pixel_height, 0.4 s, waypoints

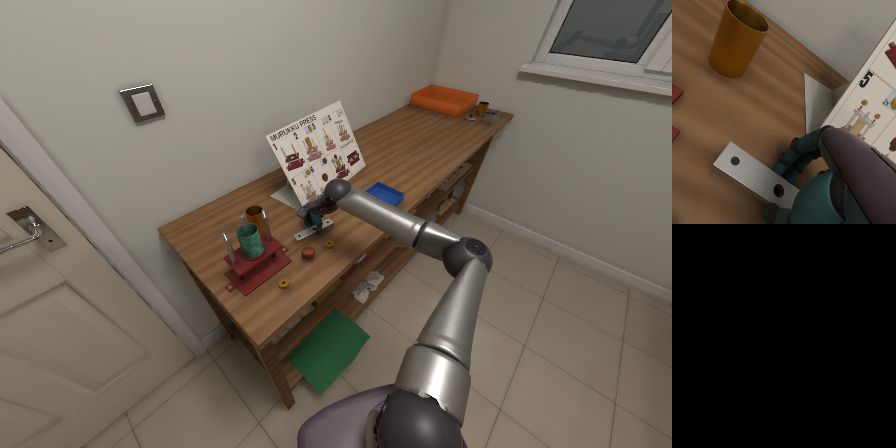R -76 634 656, 0 100 -1, -61 0 79, 27, tips 15 25 124, 24 67 125, 7 66 125, -10 43 56, -22 42 51. Base. Camera 648, 0 68 73, 100 0 0

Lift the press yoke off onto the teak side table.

R313227013500500500526t500486500i500512500m500516500r500499503l500499503 B500500500
